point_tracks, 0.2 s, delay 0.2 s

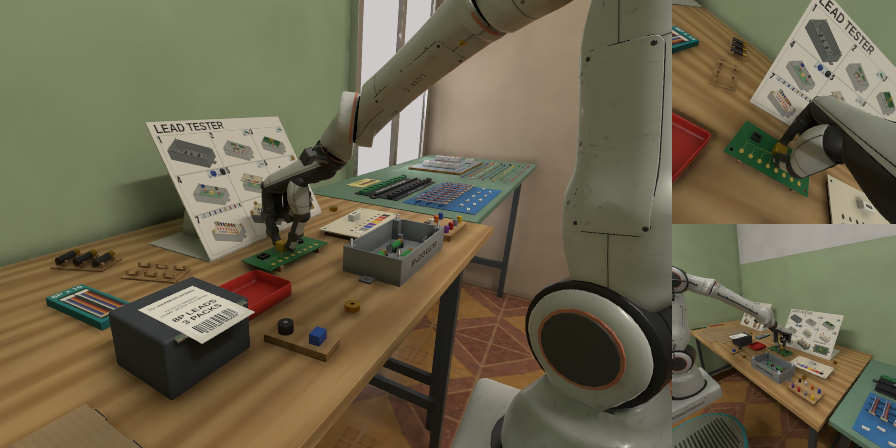R -105 33 804, -8 94 34, -82 -26 51, 3, tips 22 52 177, 22 90 178, 9 62 97, -14 57 86, -30 56 77. Base. Camera 317, 2 -95 -31
0: (286.5, 182.6, 0.764)
1: (288.4, 240.6, 0.798)
2: (280.1, 237.5, 0.810)
3: (0.022, 0.052, 0.177)
4: (0.022, 0.090, 0.178)
5: (0.009, 0.062, 0.097)
6: (-0.014, 0.057, 0.086)
7: (-0.030, 0.056, 0.077)
base: (0.000, 0.000, 0.000)

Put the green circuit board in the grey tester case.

0: (288.0, 171.9, 0.757)
1: (289.3, 230.7, 0.793)
2: (281.9, 228.1, 0.803)
3: (0.024, 0.071, 0.170)
4: (0.025, 0.070, 0.172)
5: (0.010, 0.063, 0.090)
6: (-0.015, 0.058, 0.080)
7: (-0.030, 0.058, 0.073)
